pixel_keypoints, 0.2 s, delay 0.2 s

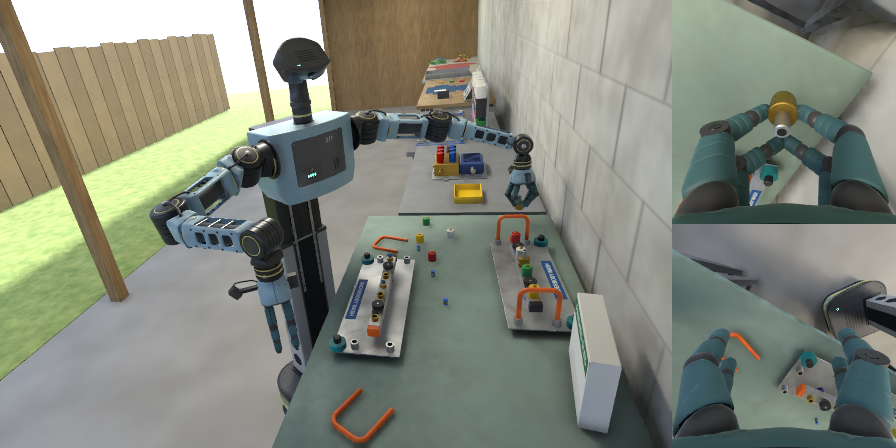R -119 226 936, 13 90 43, -26 -38 89, 112, tips 18 -65 131, 19 65 131, -19 65 131, -19 -65 131. L 689 -76 1559, 14 94 33, 99 -16 5, 23, tips 19 18 130, 19 -20 131, -19 -5 125, -19 6 125. Base. Camera 1607, -12 -90 -43

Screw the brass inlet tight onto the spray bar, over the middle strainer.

R435582500t500501500i500499500m500500500r500500500 L684420499687466498680467499t500480492i500530486m500513493r500487493 B500500500
